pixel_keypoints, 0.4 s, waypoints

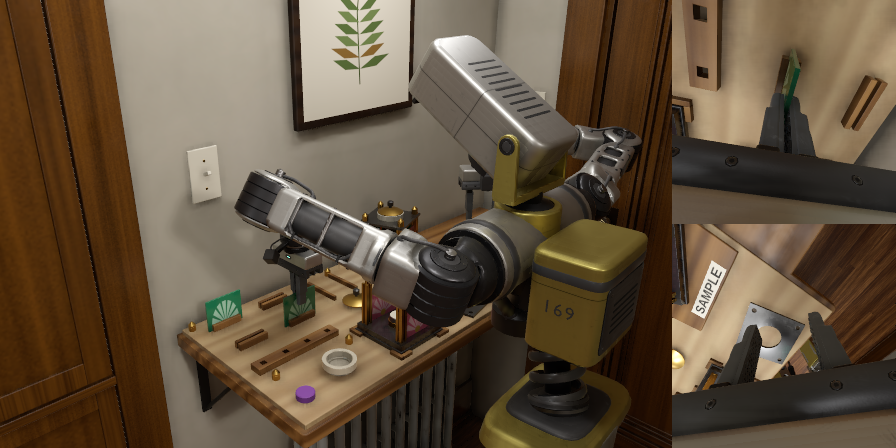R 347 -20 1420, 2 93 38, 100 -2 -1, 48. L -80 161 1301, 2 93 37, -68 -26 69, 3. Base. Camera 702, -2 -93 -37

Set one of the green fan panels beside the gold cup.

R647414500 L460529498460601496465605499 B500500500
